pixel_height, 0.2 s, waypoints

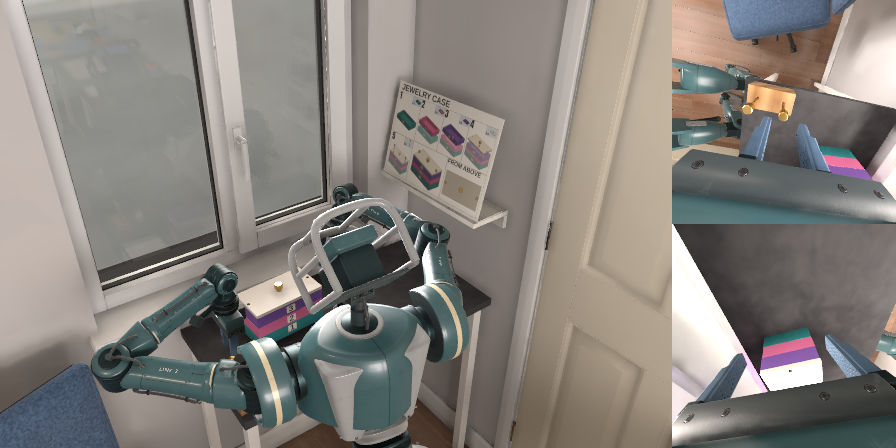R -38 1076 1569, -22 96 -16, 58 0 -81, 110. L -293 1071 1172, -1 100 0, -54 0 84, 36. Base. Camera 1240, -1 52 85, 100 2 0

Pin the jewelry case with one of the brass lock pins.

R331256164 L230345169500500500500 B500500500
